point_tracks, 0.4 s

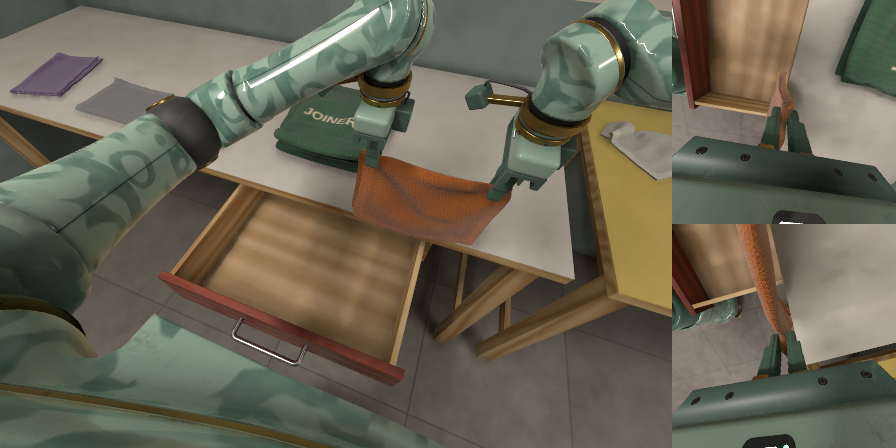R 256 -56 452, 3 51 86, 38 -80 46, 10. L 67 -118 496, 2 51 86, 35 -81 47, 11. Base. Head 22 55. Camera 1353, 0 -57 -82
0: (540.4, 128.1, 0.348)
1: (494.6, 195.2, 0.445)
2: (496.8, 181.1, 0.458)
10: (381.4, 93.5, 0.393)
11: (375.7, 149.4, 0.503)
12: (370.5, 161.9, 0.488)
base: (0.000, 0.000, 0.000)
head: (0.382, 0.961)

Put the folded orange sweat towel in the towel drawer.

0: (537.7, 127.3, 0.349)
1: (493.0, 193.6, 0.446)
2: (494.9, 181.4, 0.458)
10: (379.1, 93.3, 0.394)
11: (373.8, 150.0, 0.503)
12: (369.3, 160.7, 0.490)
base: (-0.001, 0.074, 0.003)
head: (0.381, 0.961)
